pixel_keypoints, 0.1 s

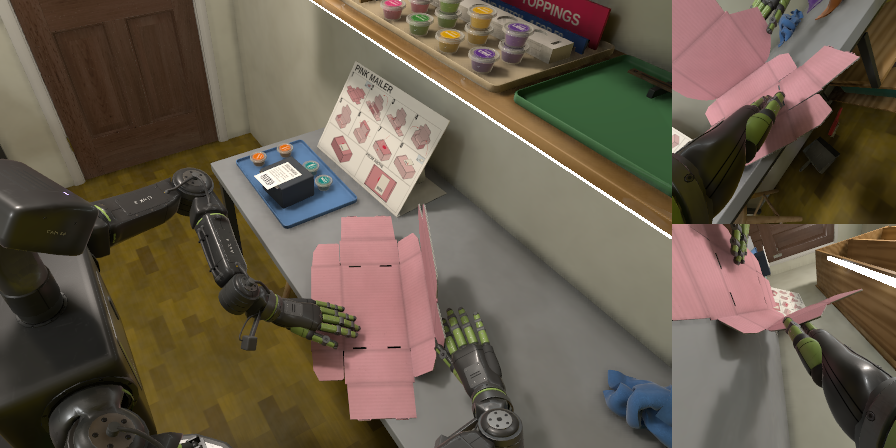R 275 274 1011, 39 12 91, -45 -84 30, 30, tips 54 103 76, 25 143 97, 4 154 102, -17 145 98, -40 123 85. L -50 265 1141, 21 68 71, -98 18 12, 27, tips 56 -104 74, 27 -144 97, 5 -149 106, -18 -143 100, -39 -121 88. Base. Camera 1775, 0 -73 -68

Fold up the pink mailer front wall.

R607735495624741495614708494t492502501i506500500r500500500l500500500 L465616502467661505490661499i500500500m500496496r500501500l499498497 B500500500
